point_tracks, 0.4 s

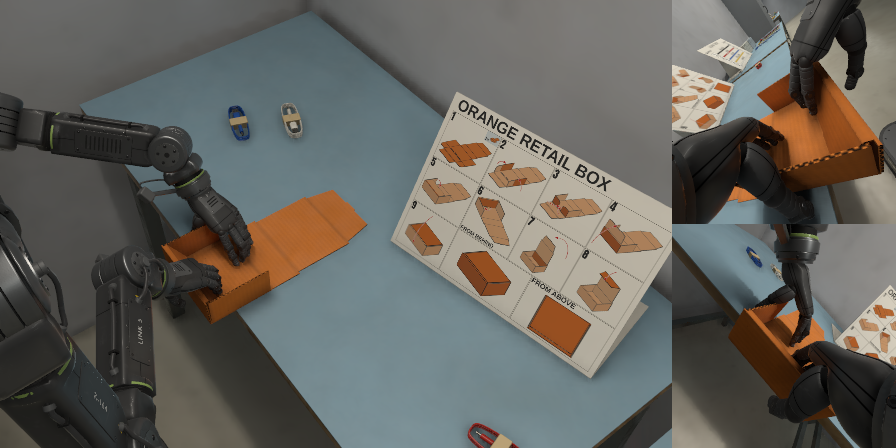R -250 124 1290, 2 64 77, 69 -57 45, 46, tips 13 23 103, 17 82 106, 3 80 105, -11 78 102, -23 77 90. L -216 44 1372, -4 70 71, -83 -42 37, 81, tips 13 7 103, 17 -88 105, 4 -90 105, -10 -90 102, -24 -88 86. Base. Camera 1878, 0 -66 -75
0: (175.8, 252.7, 1.197)
1: (173.7, 307.4, 1.275)
2: (203.4, 283.8, 1.305)
3: (0.013, 0.023, 0.103)
4: (0.017, 0.082, 0.106)
5: (0.003, 0.080, 0.105)
6: (-0.011, 0.078, 0.102)
7: (-0.023, 0.077, 0.090)
10: (210.7, 199.2, 1.286)
11: (194.9, 235.1, 1.390)
12: (237.5, 259.2, 1.353)
13: (0.013, 0.007, 0.103)
14: (0.017, -0.088, 0.105)
15: (0.004, -0.090, 0.105)
16: (-0.010, -0.090, 0.102)
17: (-0.024, -0.088, 0.086)
base: (0.000, 0.000, 0.000)

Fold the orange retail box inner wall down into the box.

0: (179.8, 250.0, 1.201)
1: (179.1, 303.3, 1.280)
2: (205.2, 282.7, 1.307)
3: (0.013, 0.025, 0.103)
4: (0.017, 0.077, 0.107)
5: (0.003, 0.076, 0.105)
6: (-0.011, 0.076, 0.102)
7: (-0.023, 0.076, 0.092)
10: (211.9, 203.2, 1.293)
11: (196.1, 239.0, 1.394)
12: (233.0, 260.9, 1.364)
14: (0.017, -0.089, 0.105)
15: (0.002, -0.075, 0.107)
17: (-0.023, -0.088, 0.086)
